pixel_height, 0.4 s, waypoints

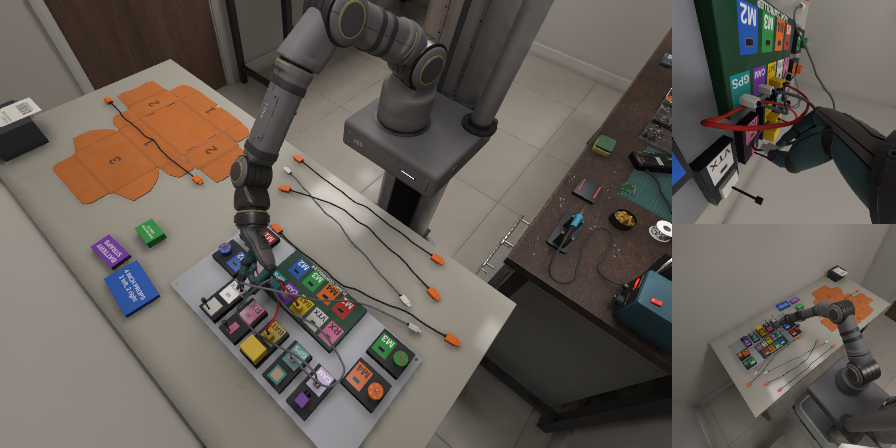R -141 619 281, -50 60 -63, 77 -2 -63, 1, tips 16 30 104, 13 50 105, 5 38 53. Base. Camera 696, 4 82 58, 100 -5 0

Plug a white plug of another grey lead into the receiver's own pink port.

R247306054499498498499t497507498i501492498m500500500 B500500500
